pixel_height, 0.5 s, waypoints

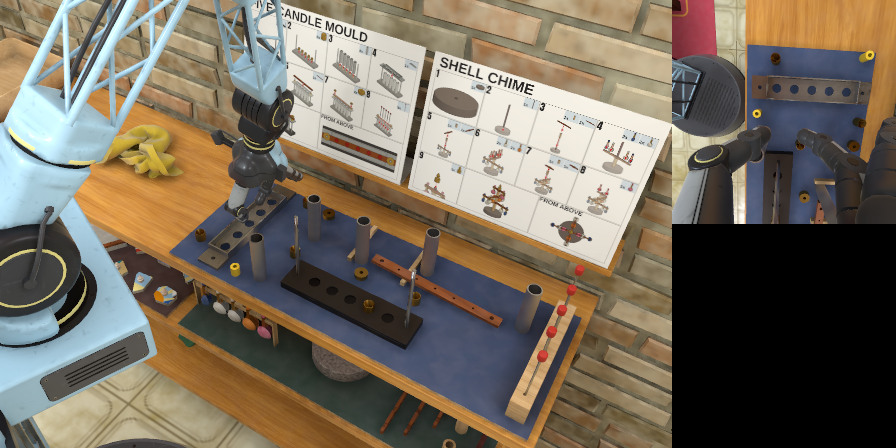R -161 913 992, -16 98 11, 53 -1 85, 35, tips 0 -30 176, 30 123 158, 0 28 178, -30 123 158. Camera 1078, 1 70 72, 100 -1 0

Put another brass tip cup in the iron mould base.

R198219067504458514501t500500500i500502498m500500500r500502498
